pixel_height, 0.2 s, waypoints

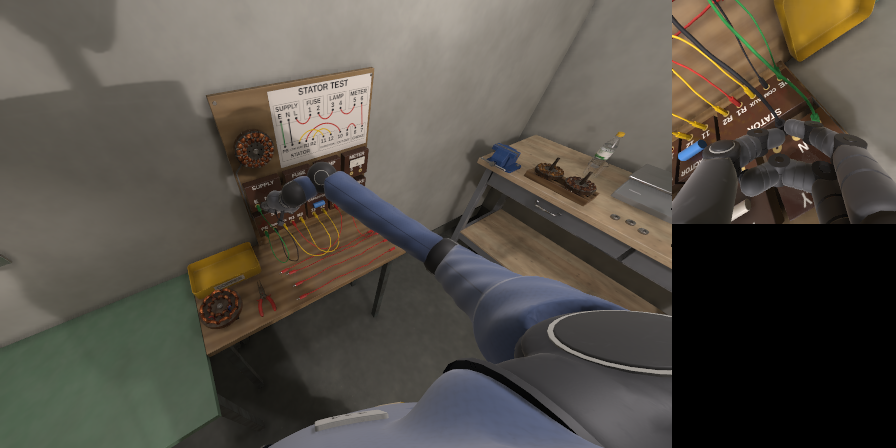R -236 639 714, -43 70 56, -88 -47 -10, 0, tips 0 -10 173, 15 9 173, -15 -25 120. Base. Head -20 45. Camera 930, 0 72 70, 100 0 0

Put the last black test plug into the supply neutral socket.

R272209280501500501500t500518489i500481489m500500500
